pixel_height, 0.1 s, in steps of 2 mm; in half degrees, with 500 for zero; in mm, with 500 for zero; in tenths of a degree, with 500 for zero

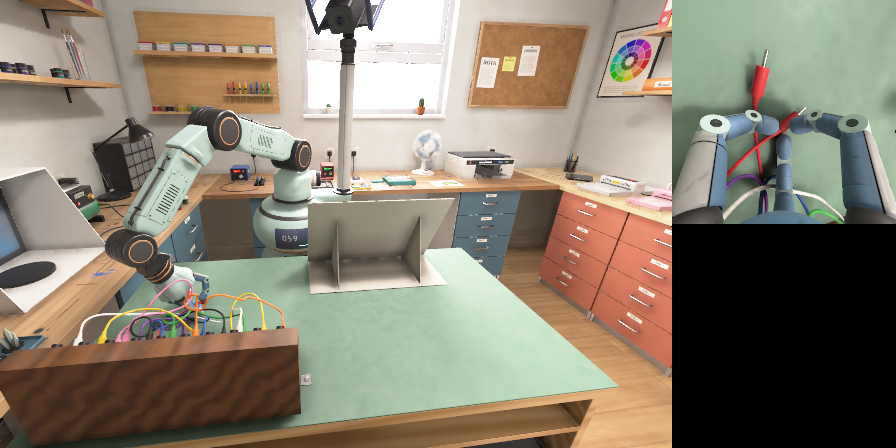R -365 513 678, 27 88 40, 96 -25 -11, 15, tips 0 -15 132, 14 7 132, -13 8 132. Base. Camera 1339, 0 38 93, 100 -1 0

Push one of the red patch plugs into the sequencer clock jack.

R199304411500500500501t500499501i500500501m500500500 B500500500
